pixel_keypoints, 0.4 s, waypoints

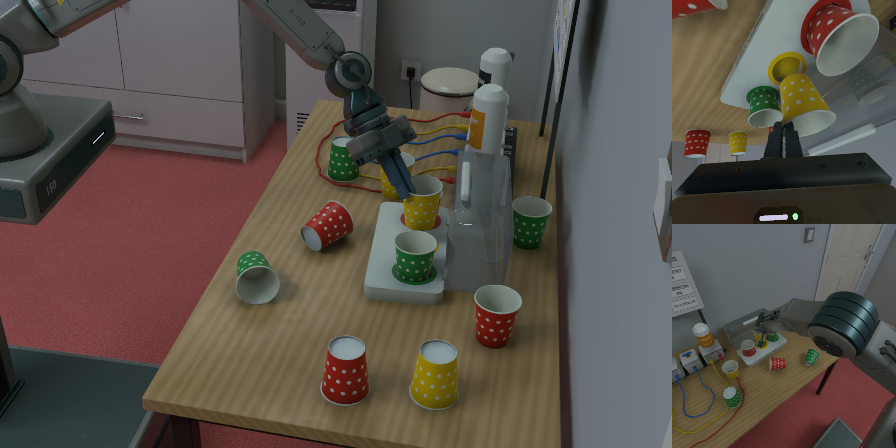R 122 -59 1428, 45 89 6, 80 -44 42, 4. Base. Camera 856, 2 -85 -53

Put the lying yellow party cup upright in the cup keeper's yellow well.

R540363499564459503572452501 B500500500
